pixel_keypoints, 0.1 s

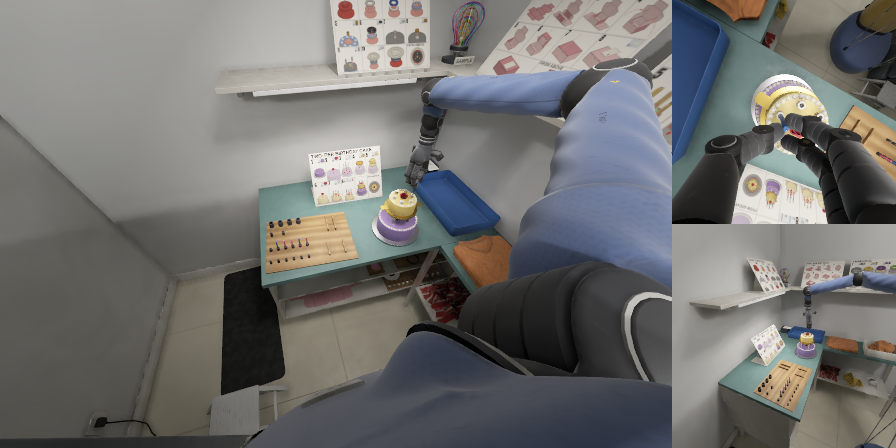R 356 -187 1010, -3 78 63, -79 37 -49, 0, tips 0 -10 176, 15 10 178, -15 7 177. Base. Camera 910, 0 -68 -73

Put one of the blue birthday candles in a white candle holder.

R584399504t500503499i500495498m500501500 B500500500
